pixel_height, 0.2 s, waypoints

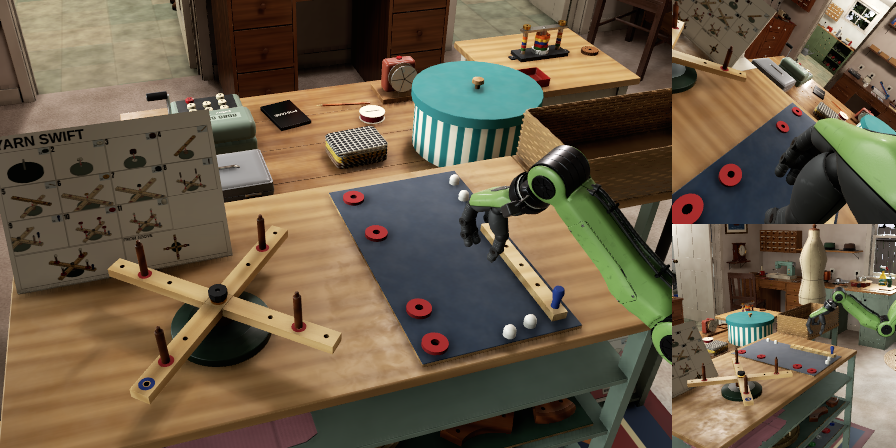R 251 751 934, -3 100 -2, -50 1 86, 34, tips 15 22 125, 23 71 125, 6 72 125, -10 41 66. Base. Camera 947, 0 60 80, 100 -1 0

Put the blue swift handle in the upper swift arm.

R480245194500500499499t500500500i500500500m500500500r500500500 B501500474
